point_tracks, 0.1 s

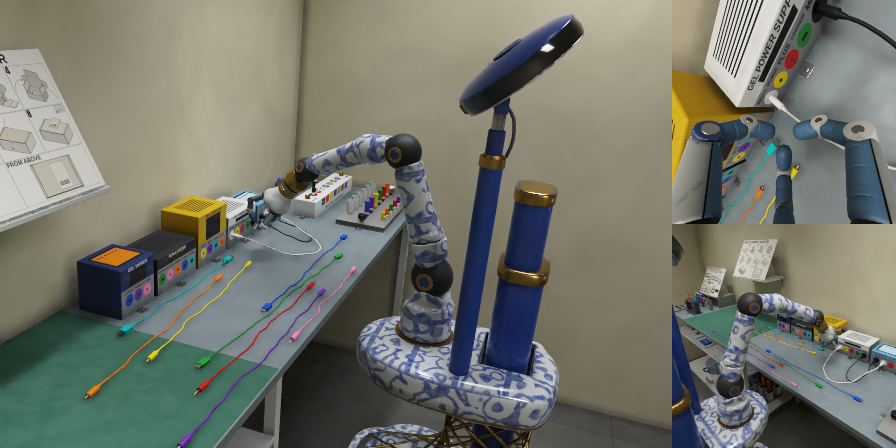R -247 -3 1995, -66 61 44, 67 74 -2, 23, tips 0 -19 132, 17 10 132, -17 10 132. Base. Camera 1573, 8 -94 -33
0: (278.6, 197.3, 1.942)
1: (249.8, 216.8, 1.996)
2: (259.2, 227.0, 1.995)
3: (0.000, -0.019, 0.132)
4: (0.017, 0.010, 0.132)
5: (-0.017, 0.010, 0.132)
base: (0.000, 0.000, 0.000)

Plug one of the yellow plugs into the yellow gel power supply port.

0: (282.1, 195.3, 1.936)
1: (253.1, 215.0, 1.990)
2: (262.6, 225.4, 1.989)
3: (0.000, -0.020, 0.132)
5: (-0.016, 0.009, 0.132)
